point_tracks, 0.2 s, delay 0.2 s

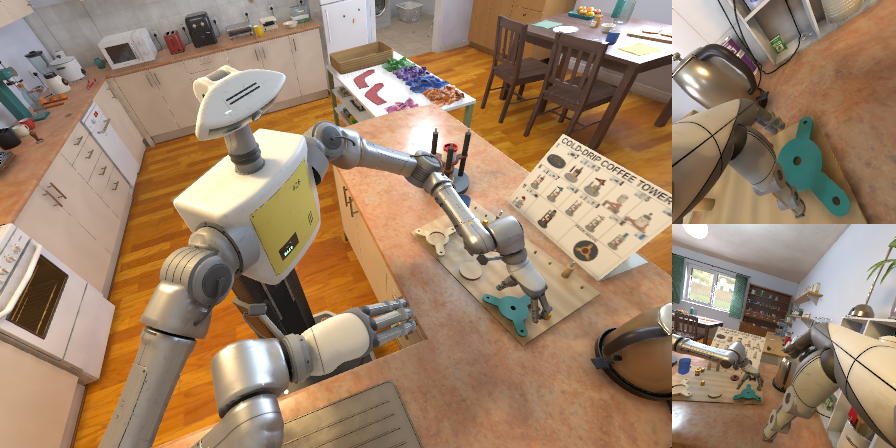R 66 170 542, 54 16 83, 78 -47 -42, 104, tips 9 -10 133, 25 112 135, 7 113 135, -11 113 131. L 530 229 902, 13 69 71, -57 -53 63, 104, tips 9 10 133, 26 -112 135, 7 -113 136, -11 -44 72. Base. Camera 927, -13 -69 -71
0: (336.1, 328.2, 0.443)
1: (345.0, 331.5, 0.568)
2: (403.5, 307.3, 0.516)
3: (0.009, -0.010, 0.133)
4: (0.025, 0.112, 0.135)
5: (0.007, 0.113, 0.135)
6: (-0.011, 0.113, 0.131)
10: (529.0, 277.9, 0.817)
11: (497.1, 287.3, 0.941)
12: (537.1, 316.4, 0.864)
13: (0.009, 0.010, 0.133)
14: (0.026, -0.112, 0.135)
15: (0.007, -0.113, 0.136)
16: (-0.011, -0.044, 0.072)
base: (0.000, 0.000, 0.000)

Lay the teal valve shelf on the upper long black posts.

0: (336.0, 328.3, 0.443)
1: (344.9, 331.6, 0.568)
2: (403.4, 307.4, 0.516)
10: (526.9, 281.2, 0.829)
11: (497.0, 291.1, 0.949)
12: (533.4, 317.9, 0.878)
13: (0.010, 0.002, 0.134)
14: (0.025, -0.105, 0.136)
15: (0.007, -0.107, 0.136)
16: (-0.011, -0.044, 0.071)
